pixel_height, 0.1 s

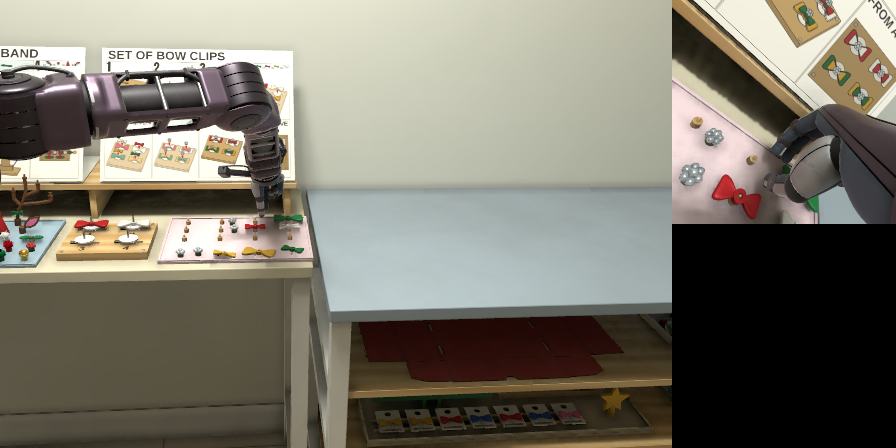R -143 530 1360, 0 99 15, -3 -15 99, 19, tips 13 23 104, 20 55 105, 6 55 105, -8 34 55, -18 33 50. Base. Camera 578, 1 38 92, 100 -3 0

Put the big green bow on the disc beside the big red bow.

R279207047501499501500t500499500m500500500r500500500l500500500 B500500500
